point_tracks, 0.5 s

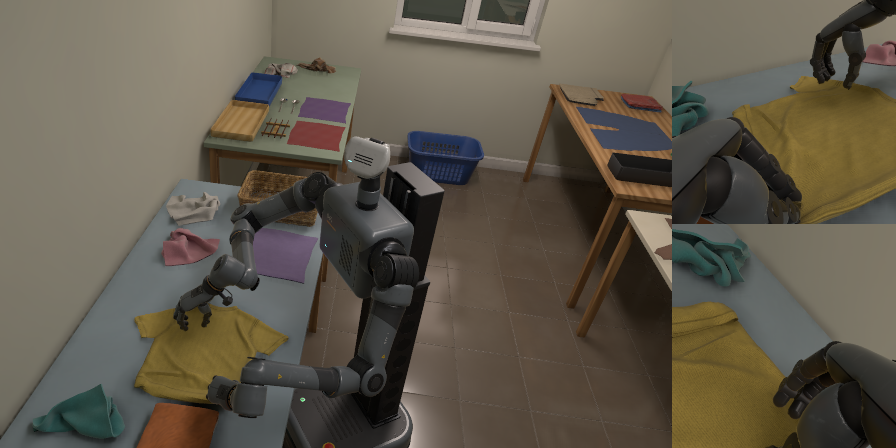R -423 300 1633, -8 81 58, -98 4 -20, 36, tips 17 20 124, 26 73 125, 6 73 124, -15 74 121. L -281 448 1468, 7 41 91, 95 25 -18, 0, tips 16 -39 124, 24 -50 125, 6 -51 126, -13 -48 120. Base. Camera 2098, 9 -82 -57
0: (190.8, 293.6, 1.563)
1: (203.3, 322.3, 1.639)
2: (184.0, 323.8, 1.628)
3: (0.017, 0.020, 0.124)
4: (0.026, 0.073, 0.125)
5: (0.006, 0.073, 0.124)
6: (-0.015, 0.074, 0.121)
10: (218.9, 383.4, 1.358)
11: (234.1, 390.7, 1.466)
12: (227.3, 388.5, 1.470)
13: (0.016, -0.039, 0.124)
14: (0.024, -0.050, 0.125)
15: (0.006, -0.051, 0.126)
16: (-0.013, -0.048, 0.120)
base: (0.000, 0.000, 0.000)

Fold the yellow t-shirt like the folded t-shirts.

0: (190.7, 293.0, 1.565)
1: (203.2, 321.7, 1.640)
2: (183.8, 323.1, 1.629)
3: (0.016, 0.021, 0.124)
4: (0.025, 0.073, 0.125)
5: (0.006, 0.072, 0.124)
10: (213.3, 368.6, 1.394)
11: (230.3, 377.6, 1.500)
12: (223.9, 375.0, 1.505)
13: (0.021, -0.072, 0.109)
14: (0.022, -0.031, 0.116)
15: (0.006, -0.040, 0.120)
16: (-0.013, -0.047, 0.120)
base: (0.019, 0.001, 0.079)
